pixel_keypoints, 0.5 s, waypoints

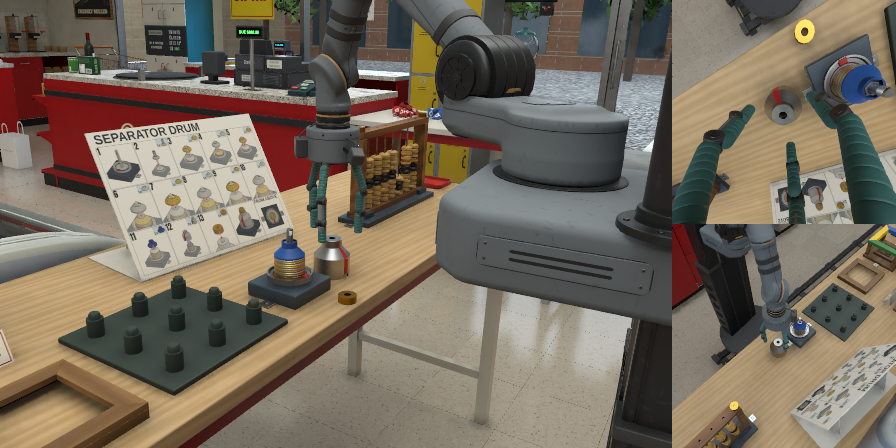R -9 10 1174, -2 95 30, -32 28 -91, 90. Base. Camera 1263, 2 -95 -31

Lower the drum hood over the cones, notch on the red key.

R495459515503533514486560515 B500500500
